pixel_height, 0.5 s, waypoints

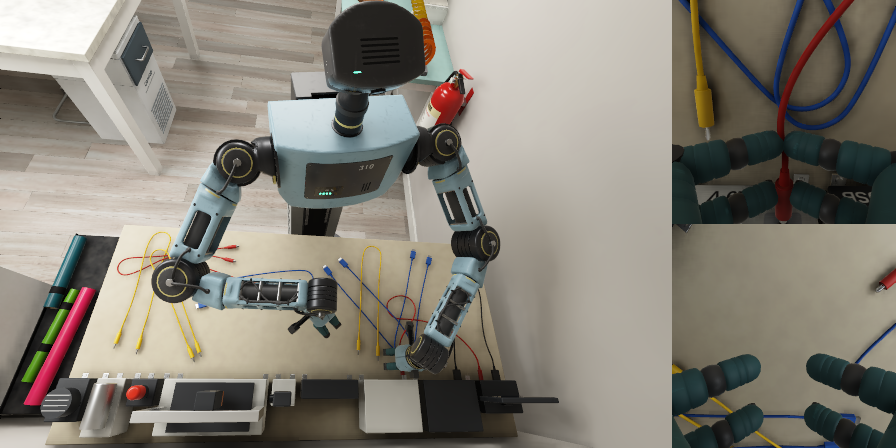R 57 884 165, 1 100 0, -67 0 74, 26, tips 19 -21 109, 19 21 109, -19 21 109, -19 -21 109. L 316 959 55, 0 100 -1, 100 0 0, 0, tips 19 7 108, 19 -8 108, -19 -11 108, -19 11 108. Base. Camera 984, 11 88 46, 99 -13 0

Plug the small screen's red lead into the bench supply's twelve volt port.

R315314101500500500501t500500500i500500500m500500500r500500500 L399364025500500500501t500493495i500511492m500510493r500489493 B500500500
